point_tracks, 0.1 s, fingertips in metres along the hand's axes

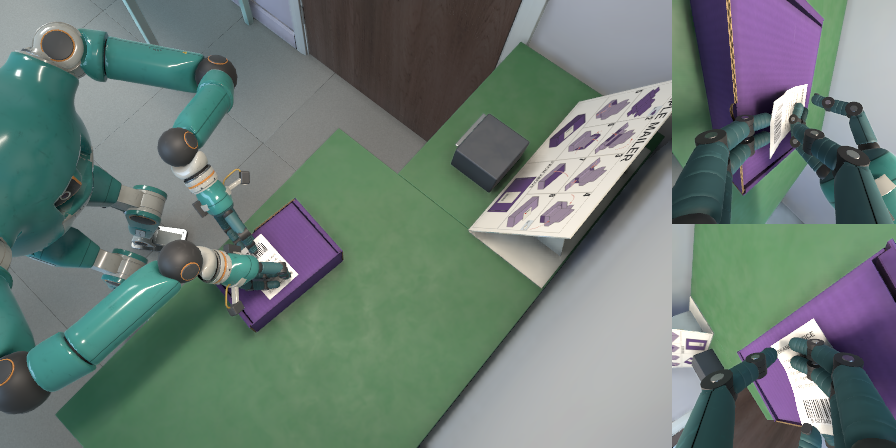R -114 104 1095, 61 18 77, -78 30 55, 13, tips 0 -16 145, 12 14 146, -12 14 146. L -174 42 1106, 50 78 37, 40 17 -90, 22, tips 0 18 145, 12 -21 146, -12 -22 147. Base. Camera 1159, -4 -32 -95
0: (231.6, 268.6, 1.002)
1: (283.3, 273.7, 1.086)
2: (271.3, 277.8, 1.104)
3 thumb: (0.000, -0.016, 0.145)
4 index: (0.012, 0.014, 0.146)
5 middle: (-0.012, 0.014, 0.146)
10: (213.1, 196.0, 1.061)
11: (250.8, 246.4, 1.087)
12: (245.4, 242.0, 1.125)
13 thumb: (0.000, 0.018, 0.145)
14 index: (0.012, -0.021, 0.146)
15 middle: (-0.012, -0.022, 0.147)
base: (0.000, 0.000, 0.000)

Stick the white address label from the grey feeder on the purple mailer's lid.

0: (232.7, 269.9, 1.007)
1: (285.3, 274.5, 1.089)
2: (270.4, 279.5, 1.111)
4 index: (0.012, 0.023, 0.149)
5 middle: (-0.012, 0.021, 0.148)
10: (211.3, 193.2, 1.061)
11: (249.0, 243.6, 1.088)
12: (243.4, 239.0, 1.127)
14 index: (0.012, -0.019, 0.146)
15 middle: (-0.012, -0.023, 0.146)
